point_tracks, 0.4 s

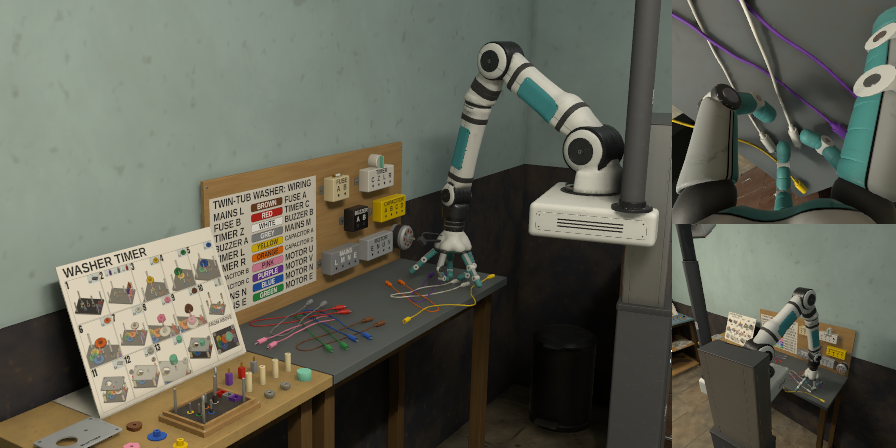R 336 165 2447, -4 99 17, 63 -10 77, 40, tips 0 -28 132, 113 -37 129, 17 23 133, -17 22 133, -113 -37 129. Base. Camera 721, 0 -97 -22
0: (452.3, 239.0, 2.427)
1: (444.3, 280.8, 2.424)
2: (454.9, 277.6, 2.470)
3: (0.000, -0.028, 0.132)
4: (0.113, -0.037, 0.129)
5: (0.017, 0.023, 0.133)
6: (-0.017, 0.022, 0.133)
7: (-0.113, -0.037, 0.129)
base: (0.000, 0.000, 0.000)

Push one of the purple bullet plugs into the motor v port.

0: (452.4, 244.2, 2.430)
1: (444.4, 286.0, 2.427)
2: (454.9, 282.7, 2.473)
5: (0.016, 0.022, 0.132)
